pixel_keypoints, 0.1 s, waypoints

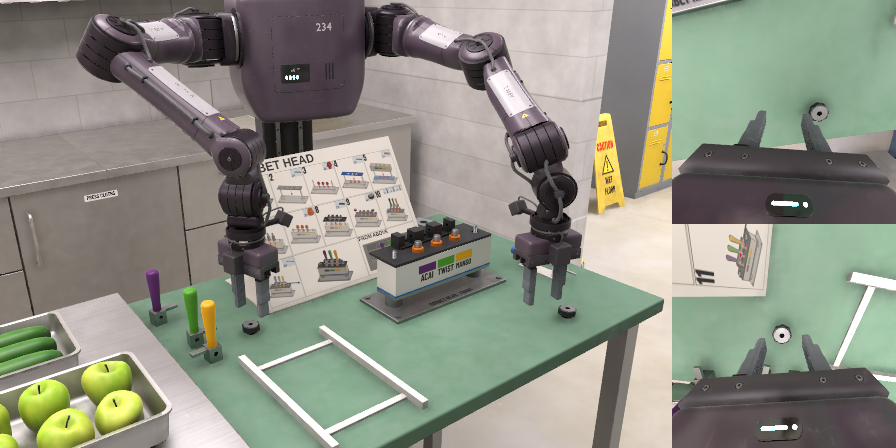R -154 147 1163, 2 93 36, 76 21 -61, 50. L 380 130 1174, 2 93 36, 94 -14 31, 50. Base. Camera 604, -2 -93 -36

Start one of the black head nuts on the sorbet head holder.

R410528500401610500428626500 L709513500720598500688609500 B500500500
